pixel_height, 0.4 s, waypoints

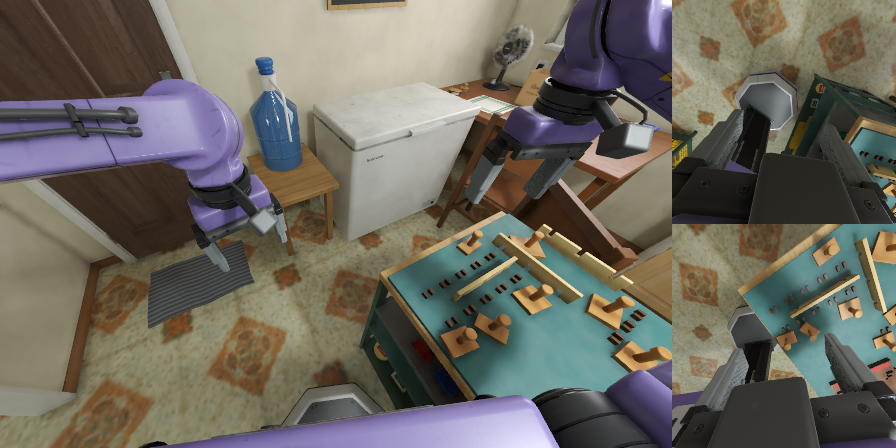R 274 235 281, 0 100 0, 99 0 11, 94. L -144 318 228, 0 100 0, 82 0 57, 94. Base. Head -6 48. Camera 569, 0 75 66, 100 0 0

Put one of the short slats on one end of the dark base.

R505190333500500500500 L254245251500500500500 B500500399
